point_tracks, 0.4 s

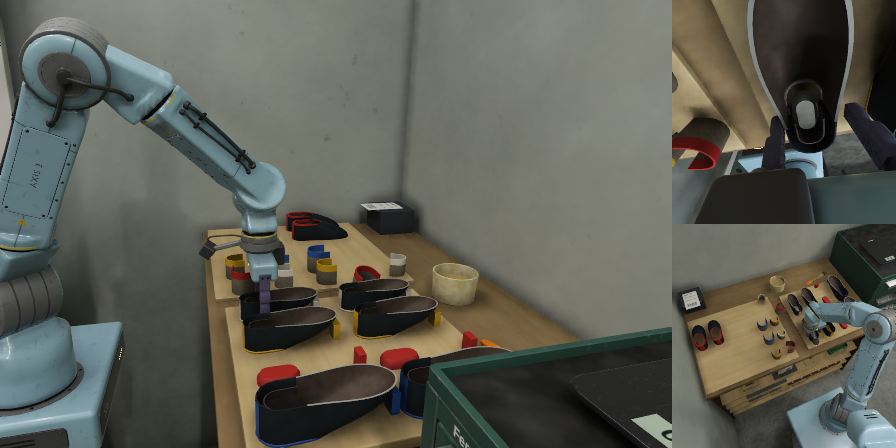R -140 128 846, -3 96 27, 27 27 -92, 60. Camera 416, 3 -96 -28
0: (258.3, 230.2, 0.814)
1: (256.8, 284.1, 0.883)
2: (262.2, 301.8, 0.809)

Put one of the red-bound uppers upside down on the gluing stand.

0: (257.7, 207.3, 0.813)
1: (257.5, 262.4, 0.886)
2: (263.1, 279.2, 0.807)
